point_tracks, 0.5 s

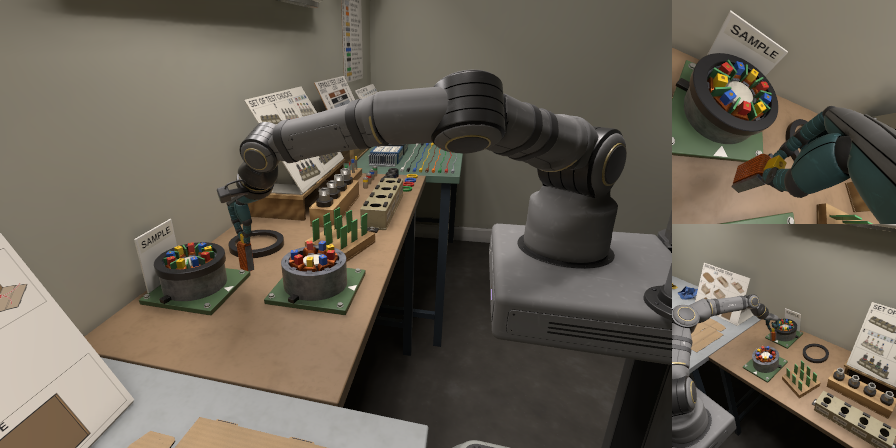R -179 24 812, 5 92 38, -60 -28 75, 2, tips 13 29 105, 13 50 105, 5 37 56. Base. Camera 1274, -5 -92 -38
0: (234.7, 175.9, 0.767)
1: (245.7, 237.0, 0.804)
2: (240.7, 233.5, 0.821)
3: (0.013, 0.029, 0.105)
4: (0.013, 0.050, 0.105)
5: (0.005, 0.037, 0.056)
base: (0.000, 0.000, 0.000)

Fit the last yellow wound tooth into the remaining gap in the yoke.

0: (278.4, 143.5, 0.773)
1: (288.0, 205.3, 0.812)
2: (281.0, 203.4, 0.824)
3: (0.014, 0.039, 0.101)
4: (0.014, 0.040, 0.102)
5: (0.005, 0.037, 0.053)
